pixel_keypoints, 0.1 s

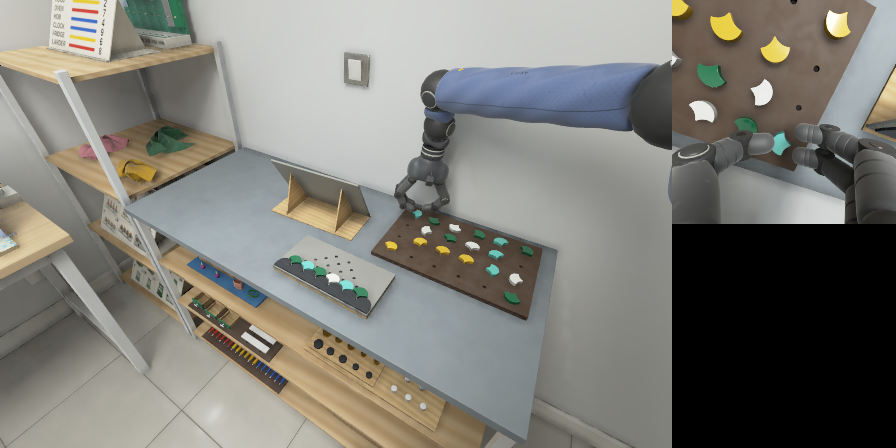R 250 -46 977, -5 78 62, -97 -18 16, 21, tips 0 -23 159, 15 21 160, -15 21 160. Camera 629, 0 -78 -62

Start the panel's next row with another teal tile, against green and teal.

R591422514589474513576471516t500499500i500500500m500500500
